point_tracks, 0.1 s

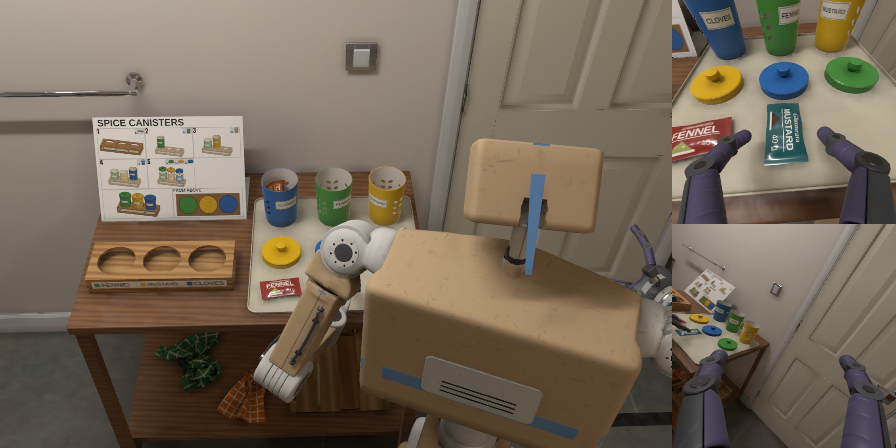R 574 59 1500, -46 -57 68, 79 -61 3, 126, tips 0 -74 146, 0 74 147. L -7 154 1842, 0 -11 99, 100 2 0, 76, tips 0 47 146, 0 -46 147. Base. Camera 1457, 1 -72 -70
0: (651.8, 286.9, 1.418)
1: (581.0, 272.2, 1.498)
2: (635.2, 229.7, 1.502)
3: (0.000, -0.074, 0.146)
4: (0.000, 0.074, 0.147)
10: (332.4, 292.5, 1.722)
11: (351.1, 283.1, 1.842)
12: (313.8, 282.5, 1.841)
13: (0.000, 0.047, 0.146)
14: (0.000, -0.046, 0.147)
base: (0.000, 0.000, 0.000)

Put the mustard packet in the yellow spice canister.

0: (651.7, 286.8, 1.419)
1: (580.9, 272.1, 1.498)
2: (635.1, 229.6, 1.502)
10: (332.4, 297.7, 1.748)
11: (350.9, 288.2, 1.868)
12: (314.1, 287.6, 1.867)
